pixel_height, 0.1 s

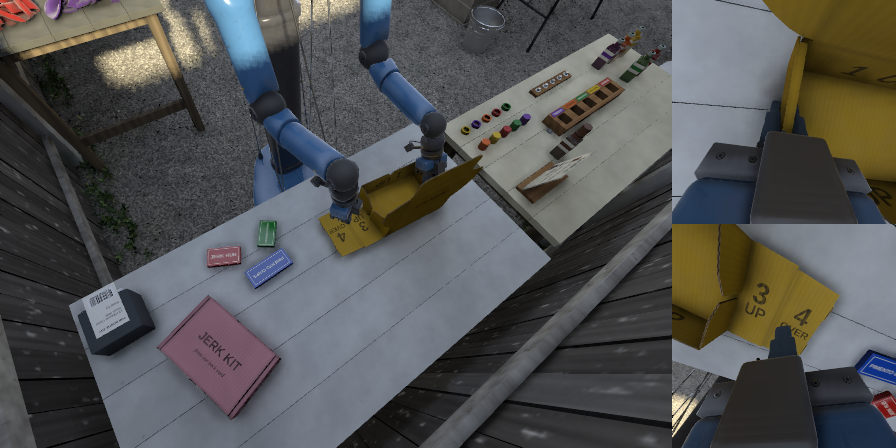R 94 807 407, 14 99 0, -38 5 -92, 0. L 391 870 565, 20 87 -44, -86 -6 -51, 13. Base. Camera 893, 7 90 43, 100 -8 0

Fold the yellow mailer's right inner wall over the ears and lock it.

R338225073504527504501 L428190011498500500495
